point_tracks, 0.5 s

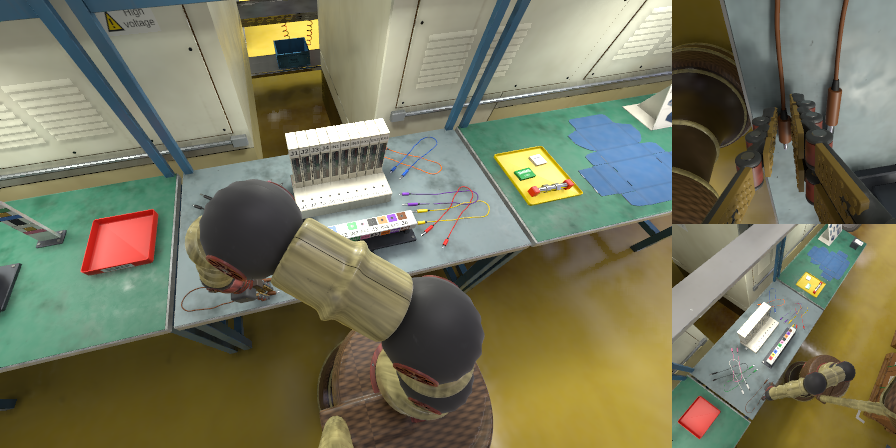R -233 228 908, 17 40 90, -17 -89 42, 12. Base. Camera 927, 1 -52 -86
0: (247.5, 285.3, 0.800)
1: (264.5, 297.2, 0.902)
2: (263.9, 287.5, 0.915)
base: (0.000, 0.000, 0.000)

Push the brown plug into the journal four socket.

0: (251.7, 255.7, 0.758)
1: (261.4, 274.0, 0.857)
2: (261.2, 265.7, 0.870)
